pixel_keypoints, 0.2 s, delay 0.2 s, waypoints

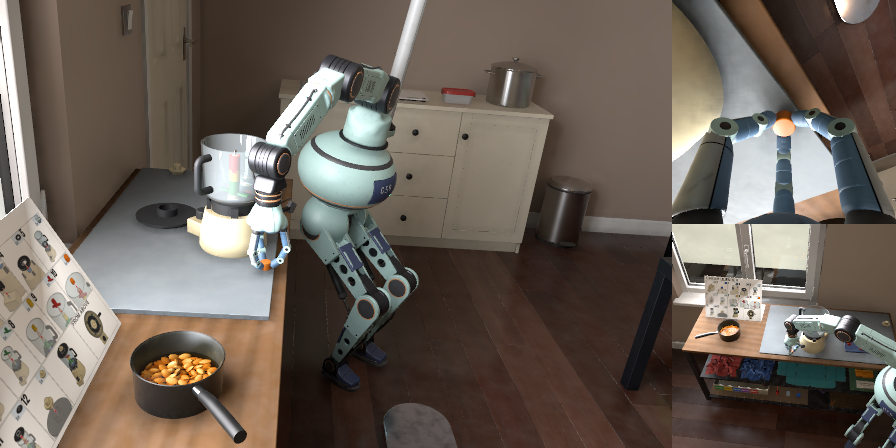R -168 89 1443, -8 92 38, 44 38 -81, 21, tips 0 -19 146, 16 9 146, -16 9 146. Base. Camera 694, 9 -92 -39

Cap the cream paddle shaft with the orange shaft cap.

R434439481429507478433515486t500510496i488493493m513493493 B500500500
